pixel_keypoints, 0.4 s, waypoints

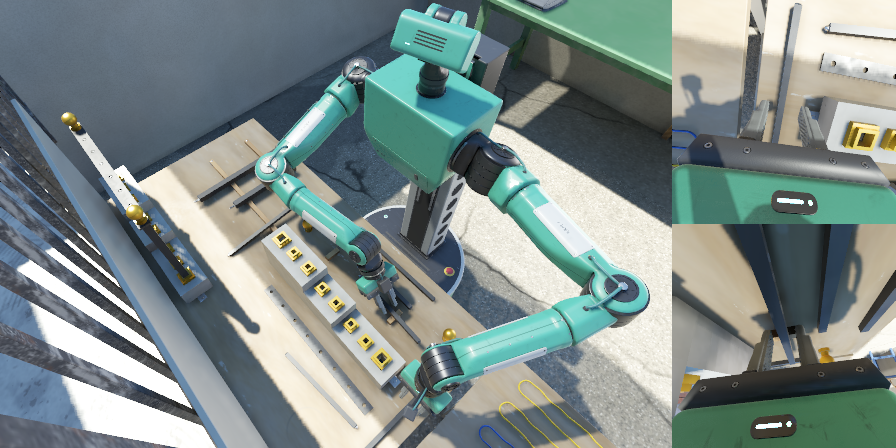R 152 238 1143, 36 83 42, 81 -51 30, 30. L 182 431 949, -16 67 72, -65 -63 43, 40. Base. Camera 1121, -3 -55 -84

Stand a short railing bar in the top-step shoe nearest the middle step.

R537574505548624509553619501 L590736500 B500500500
